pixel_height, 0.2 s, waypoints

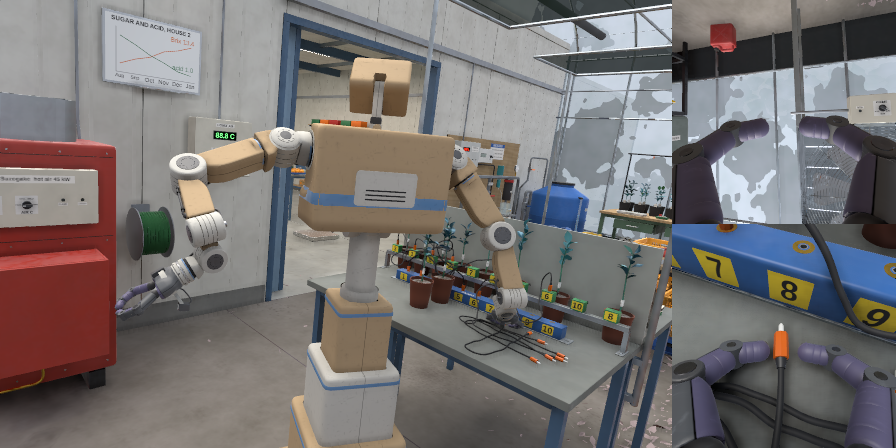R 700 622 1566, 38 58 72, 88 1 -47, 23, tips 0 -20 130, 0 19 130. L -450 414 917, -75 51 -42, 49 0 -87, 25, tips 0 21 130, 0 -20 131. Base. Camera 625, 2 18 98, 100 -9 0

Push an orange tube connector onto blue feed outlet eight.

R504324002500500500491t500505501i500496501 L115311211500500500499t500500500i500499500 B500500500
